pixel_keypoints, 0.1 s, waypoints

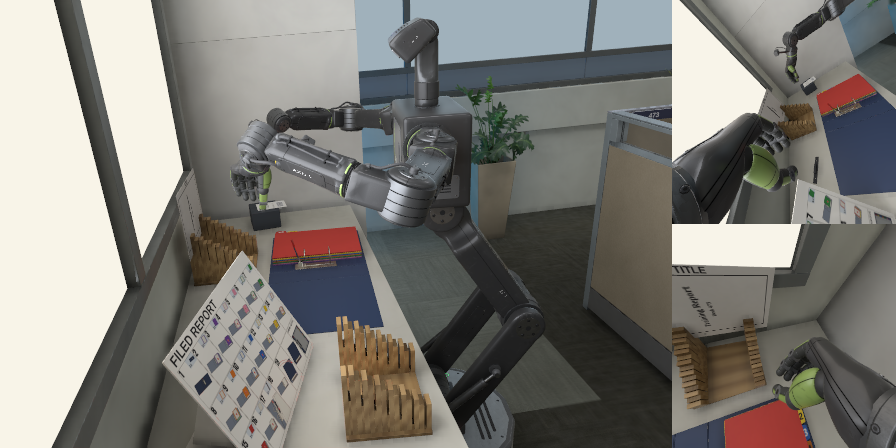R -271 -142 1752, 4 100 1, -79 2 61, 12, tips 15 33 125, 21 60 125, 4 60 125, -12 61 121, -28 63 109. L -171 -55 1170, -2 81 59, 35 55 -75, 29, tips 15 -25 124, 21 -69 125, 4 -69 125, -12 -70 122, -27 -72 109. Base. Camera 775, -7 -92 -38

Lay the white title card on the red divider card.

R403375474408430480397429480t500499500i500500500m500500500l500500500 L420392500426470502421455498t500501500i500501500m500500500r500499500l500500500 B500500500
